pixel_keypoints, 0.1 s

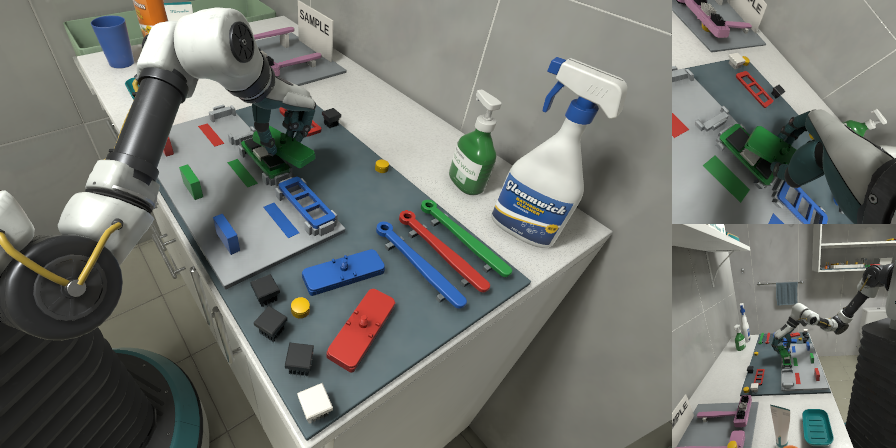R -89 -137 695, -4 70 72, 65 -53 55, 33, tips 15 24 124, 24 72 125, 6 72 125, -10 43 56, -22 42 51. Base. Camera 485, 4 -70 -71

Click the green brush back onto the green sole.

R423267512419376517439365501t504536486i498479494m499481493r499500500l500500500 B500500500
